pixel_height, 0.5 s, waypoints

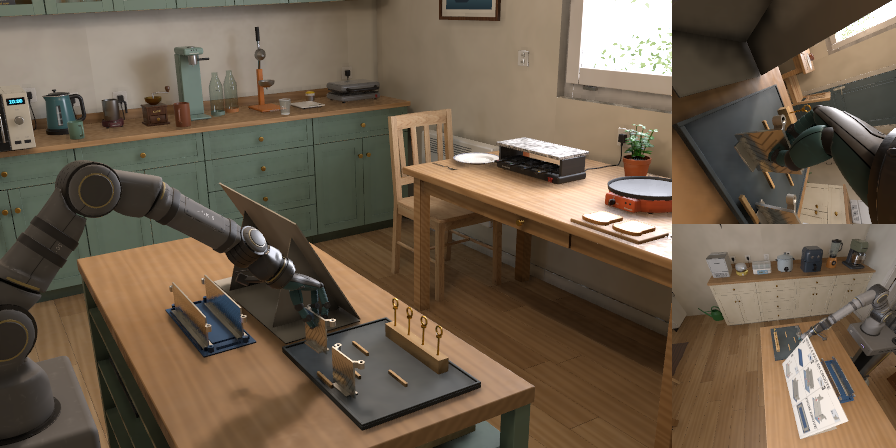R -63 625 1277, 26 94 -24, 79 -6 62, 0, tips 13 29 105, 19 41 105, 3 41 106. Base. Camera 716, -1 31 95, 100 4 0

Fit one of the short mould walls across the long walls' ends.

R275289153498468498500t501508498i499495498m500497499 B500500500
